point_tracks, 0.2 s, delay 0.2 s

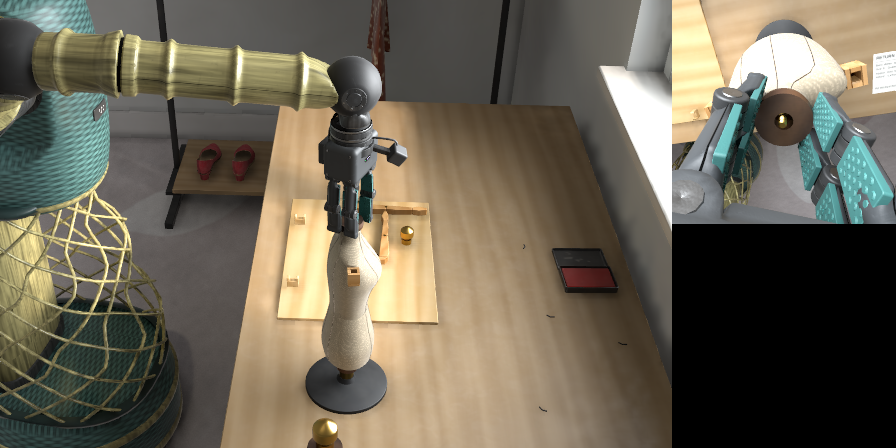R 23 -12 1460, 0 81 59, -47 52 -71, 38. Base. Camera 1220, 1 -81 -58
0: (350.0, 151.0, 1.390)
1: (357.4, 206.3, 1.481)
2: (340.7, 224.8, 1.440)
base: (0.000, 0.000, 0.000)

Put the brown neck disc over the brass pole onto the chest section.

0: (349.7, 155.0, 1.394)
1: (355.8, 211.4, 1.481)
2: (341.9, 226.9, 1.447)
